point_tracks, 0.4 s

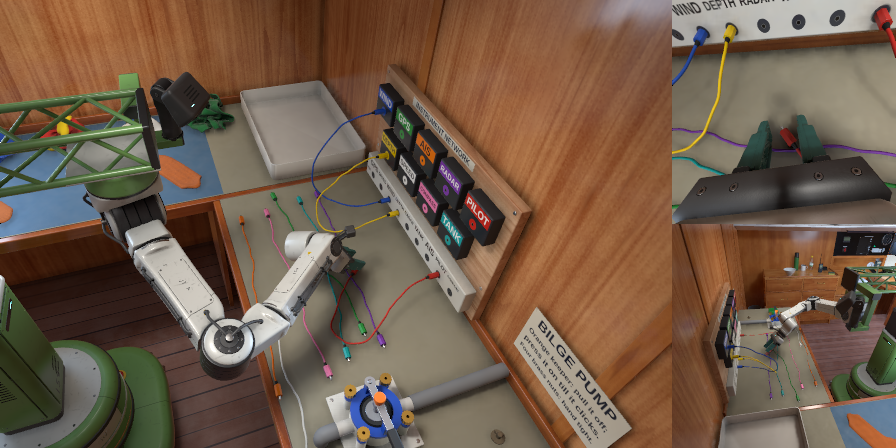R 53 100 1316, 59 20 78, 54 62 -57, 37. Base. Camera 1865, 5 -70 -71
0: (328.3, 252.0, 1.222)
1: (348.4, 252.0, 1.332)
2: (359.8, 265.4, 1.300)
base: (0.000, 0.000, 0.000)

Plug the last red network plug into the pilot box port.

0: (328.3, 253.3, 1.226)
1: (348.3, 253.2, 1.336)
2: (359.6, 266.6, 1.304)
